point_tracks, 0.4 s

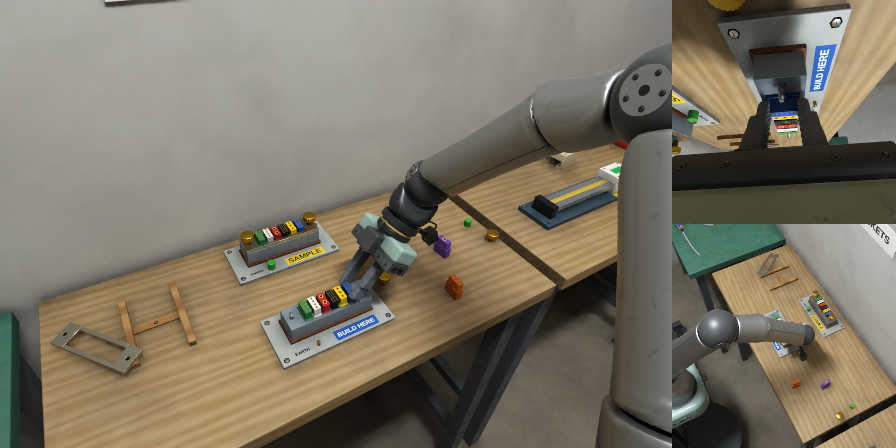R 28 109 765, -55 79 27, 48 57 -67, 28. Camera 632, 3 -77 -64
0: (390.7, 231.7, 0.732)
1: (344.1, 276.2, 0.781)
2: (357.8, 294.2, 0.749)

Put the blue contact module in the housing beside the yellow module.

0: (390.4, 233.5, 0.734)
1: (347.8, 282.8, 0.774)
2: (353.5, 290.4, 0.760)
